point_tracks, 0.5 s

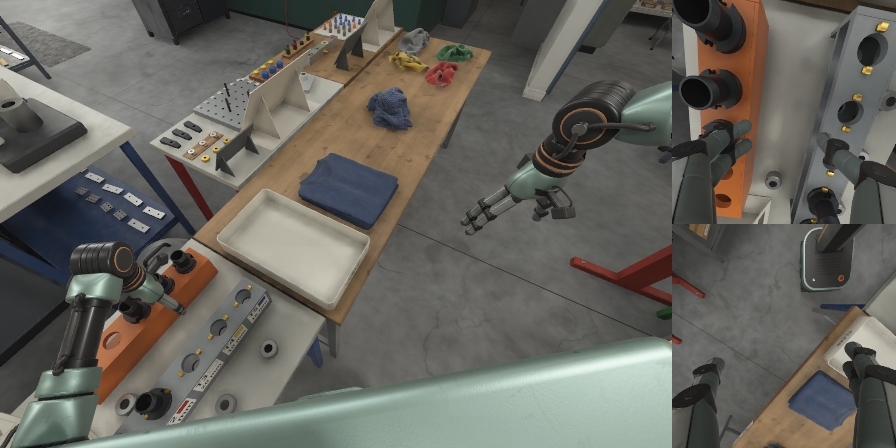R 336 -8 559, 0 57 82, -99 13 -9, 126, tips 0 -75 146, 12 74 147, -12 74 147. L -428 202 708, 0 57 82, 92 33 -22, 70, tips 0 44 146, 12 -43 146, -12 -43 146. Base. Camera 875, 0 -57 -82
0: (539.6, 176.3, 0.460)
1: (537.1, 214.4, 0.565)
2: (468.8, 223.7, 0.552)
3: (0.000, -0.075, 0.146)
4: (0.012, 0.074, 0.147)
5: (-0.012, 0.074, 0.147)
10: (138.6, 284.3, 0.610)
11: (179.8, 309.9, 0.698)
12: (152.0, 296.0, 0.718)
13: (0.000, 0.044, 0.146)
14: (0.012, -0.043, 0.146)
15: (-0.012, -0.043, 0.146)
base: (0.000, 0.000, 0.000)

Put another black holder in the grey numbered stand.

0: (538.6, 176.2, 0.459)
1: (536.6, 214.3, 0.564)
2: (468.0, 223.7, 0.551)
10: (137.8, 284.5, 0.610)
11: (179.2, 310.1, 0.699)
12: (151.5, 296.2, 0.719)
13: (0.000, 0.045, 0.146)
14: (0.012, -0.042, 0.146)
base: (0.001, -0.007, -0.053)
